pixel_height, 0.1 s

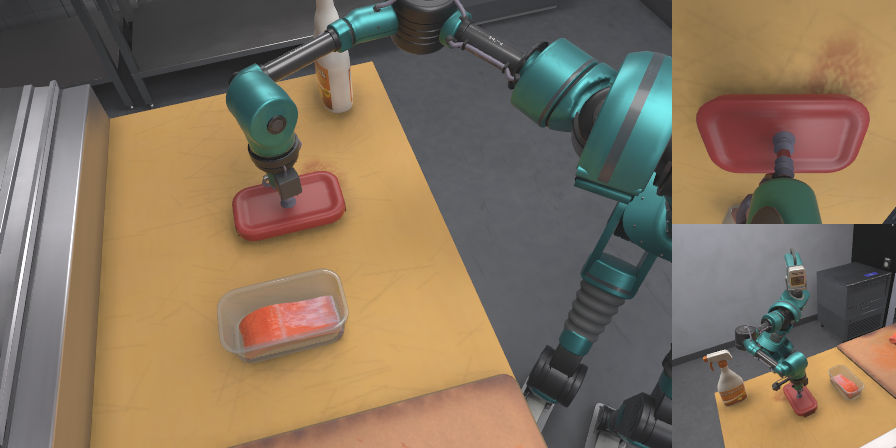R -132 621 521, 0 100 0, 90 0 44, 0. Camera 643, -7 79 60, 100 9 0

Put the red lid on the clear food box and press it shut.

R288202021500500500500
